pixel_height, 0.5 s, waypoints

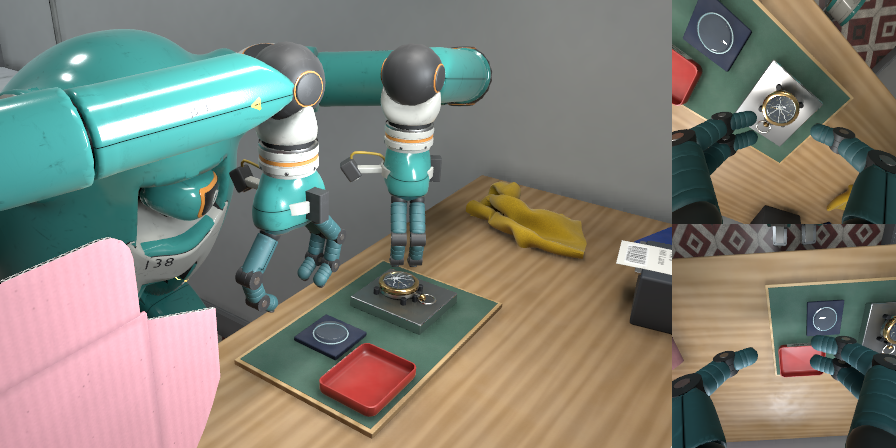R -41 386 622, 1 100 2, 61 -2 79, 53, tips 0 -36 134, 12 35 134, -12 35 134. L 95 414 780, 1 100 1, 1 -1 100, 54, tips 0 36 134, 12 -35 135, -12 -35 135. Base. Camera 501, 1 44 90, 100 -2 0

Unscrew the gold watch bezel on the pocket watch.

R291291116500500500501t500499500i500500500m500500500 L398280041500522500501t500500500i500499500m500499500 B500500500
